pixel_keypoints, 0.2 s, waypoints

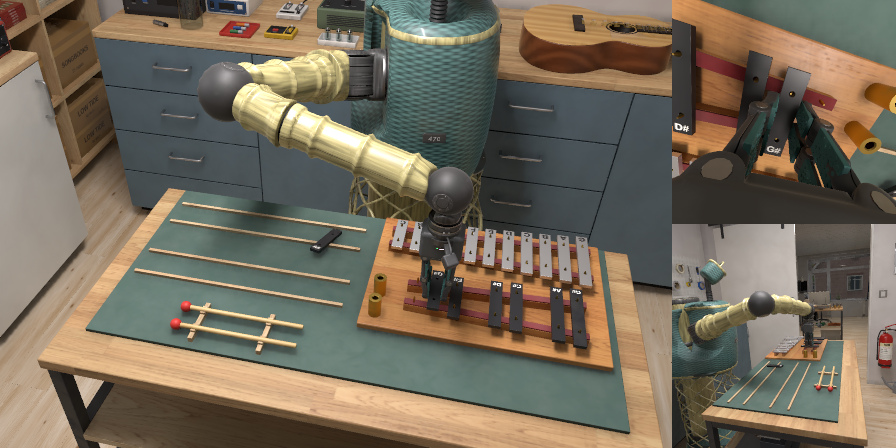R 202 123 1311, 0 79 61, -97 -14 18, 23. Base. Camera 977, 1 -79 -61

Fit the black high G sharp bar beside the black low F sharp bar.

R605526504606596505590592504 B500500500
